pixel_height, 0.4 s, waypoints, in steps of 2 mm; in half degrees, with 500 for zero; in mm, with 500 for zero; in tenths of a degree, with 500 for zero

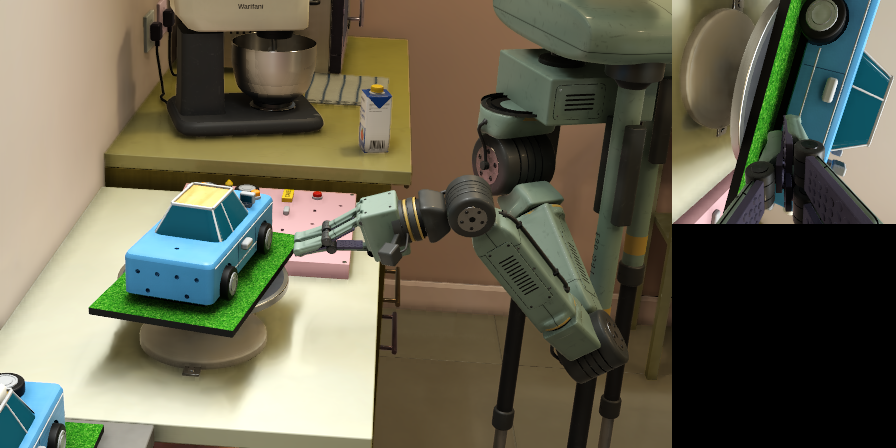R -14 657 1499, -94 32 7, -33 -92 -20, 0. Base. Camera 1662, 2 38 92, 100 -5 0

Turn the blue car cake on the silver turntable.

R321241497512485473500 B500500500
